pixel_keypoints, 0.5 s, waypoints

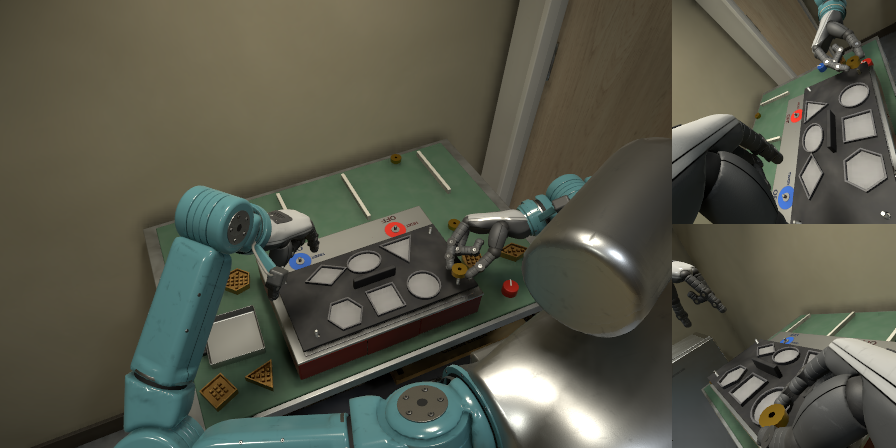R 215 75 914, -52 84 -18, -80 -39 46, 10, tips 16 31 124, 16 66 125, 7 45 62. L -63 67 812, 4 68 73, -54 63 -56, 62, tips 15 6 124, 15 -99 126, 6 -44 74. Base. Camera 1683, -3 -68 -73

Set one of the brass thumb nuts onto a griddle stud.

R657487511629577515619568510t501512497i501488497m500500500 L450482500443590502472538498t500500500i500500500m500500500 B500500500
